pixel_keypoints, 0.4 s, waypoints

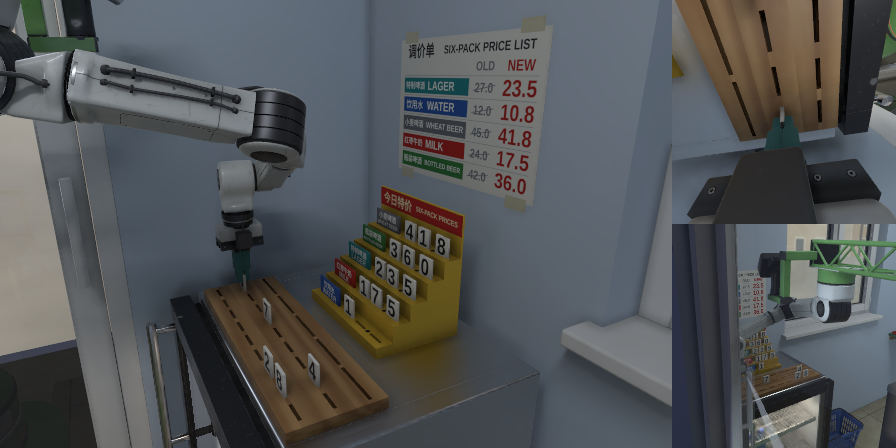R -213 116 1096, 1 95 30, -89 15 -43, 4. Base. Camera 492, -1 -95 -30

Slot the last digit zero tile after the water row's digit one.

R402490494410564493403566495 B500500500
